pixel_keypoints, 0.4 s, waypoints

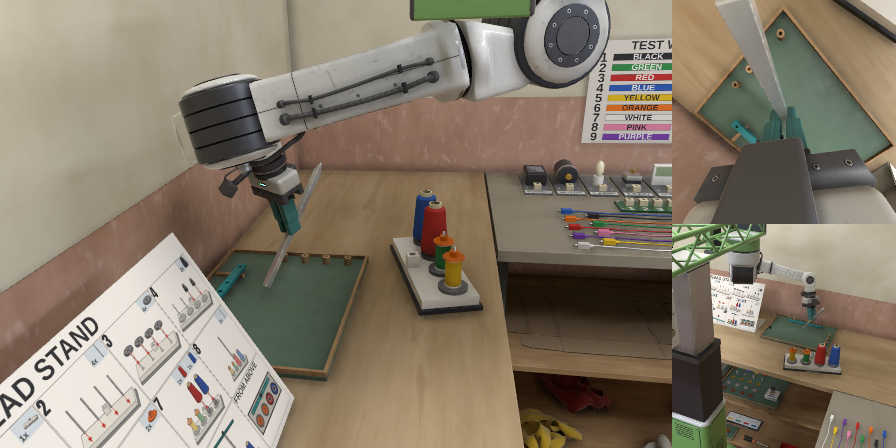R -90 2 1078, 23 81 54, 70 24 -67, 11. Base. Camera 548, -4 -92 -38

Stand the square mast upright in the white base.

R469405503502469499506472503 B500500500
